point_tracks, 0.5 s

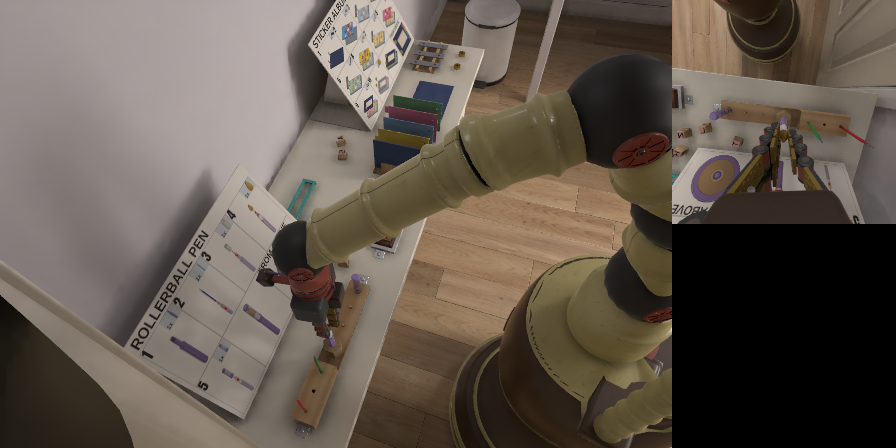R -20 191 910, 10 55 83, -21 82 -53, 12. Camera 997, -11 -55 -83
0: (315.5, 297.2, 0.811)
1: (326.1, 316.6, 0.918)
2: (322.4, 332.4, 0.901)

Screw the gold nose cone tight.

0: (315.3, 297.1, 0.812)
1: (330.5, 320.2, 0.914)
2: (317.4, 328.3, 0.908)
